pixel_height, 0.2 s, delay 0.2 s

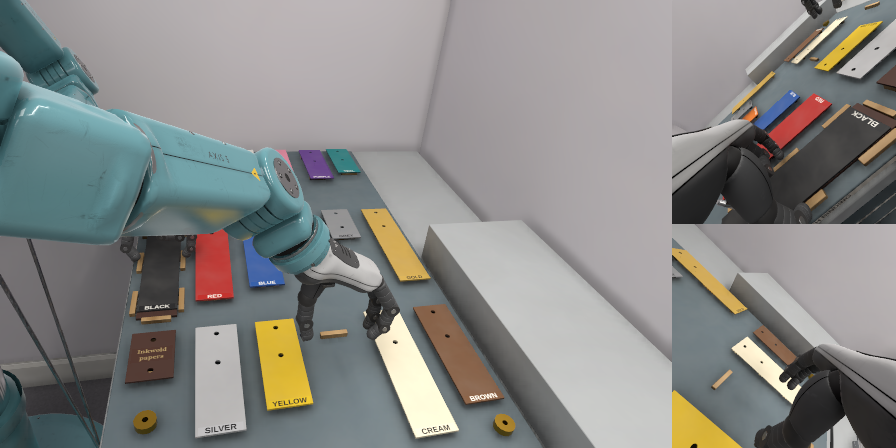R 45 408 424, 0 100 0, 97 0 24, 64, tips 15 7 125, 21 87 126, 4 87 125. L -241 483 640, 2 100 -2, -97 1 -25, 42, tips 16 -8 120, 15 -86 120, 6 -44 72. Base. Camera 512, 5 52 85, 99 -10 0

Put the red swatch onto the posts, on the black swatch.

R339326105500500500501t500500500i500500500m500499500 L164240055500500500502t500500500i500500500m500500501
